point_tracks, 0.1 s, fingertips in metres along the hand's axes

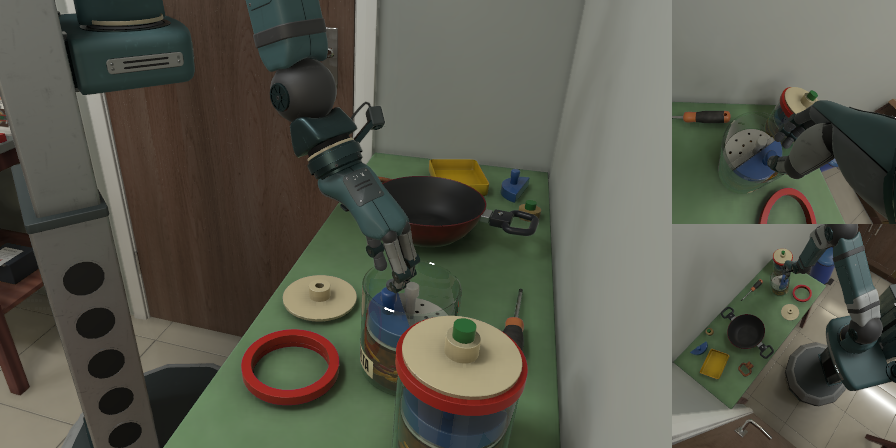R 65 56 673, 17 79 58, 47 45 -76, 23, tips 15 28 124, 24 66 125, 6 66 125. Base. Camera 531, 0 -88 -48
0: (375.1, 187.1, 0.603)
1: (378.5, 259.7, 0.689)
2: (397.8, 277.7, 0.657)
3 thumb: (0.015, 0.028, 0.124)
4 index: (0.024, 0.066, 0.125)
5 middle: (0.006, 0.066, 0.125)
base: (0.000, 0.000, 0.000)

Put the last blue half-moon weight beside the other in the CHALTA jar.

0: (381.0, 161.8, 0.603)
1: (383.3, 236.9, 0.690)
2: (404.8, 254.8, 0.655)
3 thumb: (0.015, 0.026, 0.124)
4 index: (0.024, 0.068, 0.125)
5 middle: (0.006, 0.068, 0.125)
